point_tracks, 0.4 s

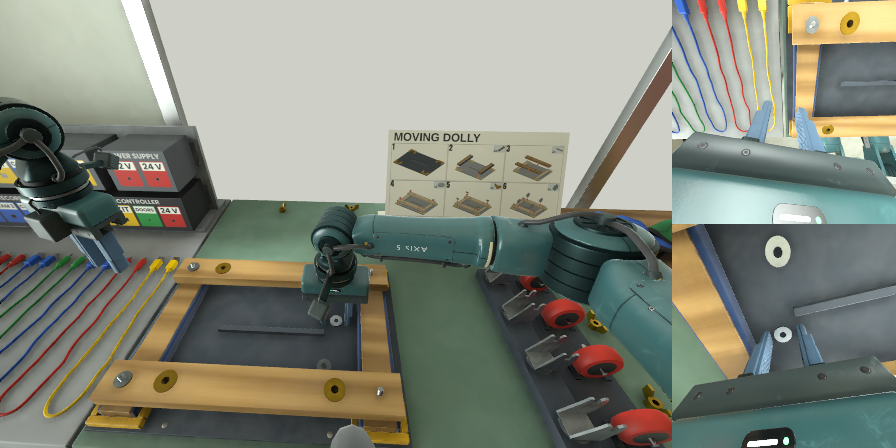R -1 179 536, 0 80 60, -100 -3 4, 34. L -361 58 443, 0 80 60, 95 18 -24, 34. Base. Camera 476, 0 -80 -60
0: (334.8, 272.7, 0.464)
1: (348.7, 316.7, 0.535)
2: (320.4, 315.5, 0.537)
10: (64.2, 194.6, 0.371)
11: (121.0, 263.4, 0.436)
12: (95.2, 256.0, 0.449)
base: (0.000, 0.000, 0.000)

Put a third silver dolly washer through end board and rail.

0: (334.8, 272.7, 0.464)
1: (339.9, 316.3, 0.535)
2: (329.3, 315.8, 0.536)
10: (64.3, 194.6, 0.371)
11: (121.0, 263.4, 0.436)
12: (95.2, 256.0, 0.449)
